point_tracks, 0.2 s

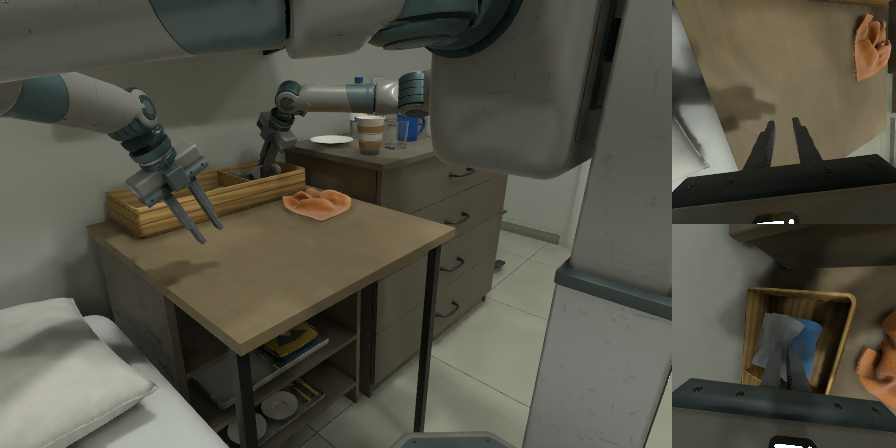R -225 -174 1302, -39 64 66, 61 72 -34, 10. L -253 12 830, 31 72 62, 67 -63 39, 32. Base. Camera 1160, -1 -93 -37
0: (273.7, 136.4, 1.223)
1: (259.9, 163.5, 1.307)
2: (265.1, 169.9, 1.297)
10: (173.7, 181.4, 0.755)
11: (217.2, 220.6, 0.840)
12: (196.3, 237.4, 0.820)
base: (0.000, 0.000, 0.000)

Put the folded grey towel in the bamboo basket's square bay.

0: (274.7, 140.8, 1.226)
1: (262.7, 170.1, 1.307)
2: (268.0, 175.7, 1.295)
10: (173.7, 181.4, 0.755)
11: (217.3, 220.6, 0.840)
12: (196.4, 237.3, 0.820)
